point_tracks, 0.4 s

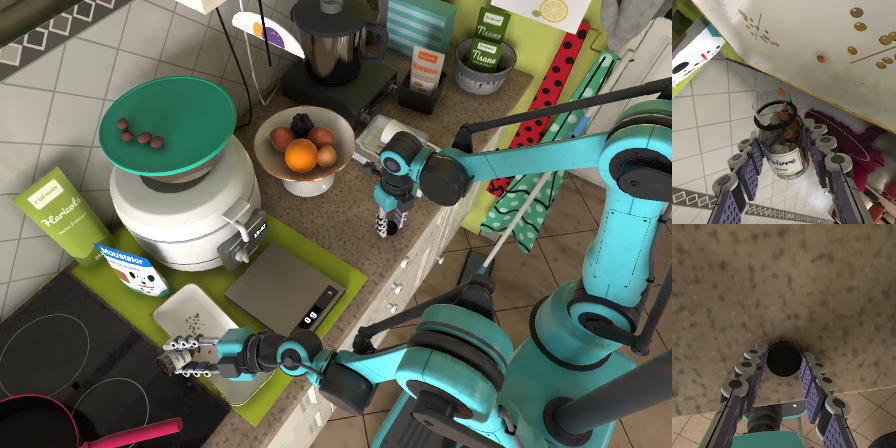R 131 2 1098, 2 54 84, 85 -46 27, 34. L -300 253 883, -93 12 34, 24 91 32, 40. Camera 1848, -2 -54 -84
0: (394.1, 194.1, 0.997)
1: (380.3, 229.1, 1.091)
2: (398.9, 218.7, 1.105)
10: (232.0, 353.3, 0.842)
11: (184.2, 367.6, 0.893)
12: (173.2, 341.9, 0.873)

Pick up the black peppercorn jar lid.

0: (396.2, 183.1, 0.972)
1: (383.6, 219.0, 1.067)
2: (399.3, 210.3, 1.079)
10: (227.2, 355.7, 0.836)
11: (177.7, 369.0, 0.883)
12: (169.8, 345.4, 0.871)
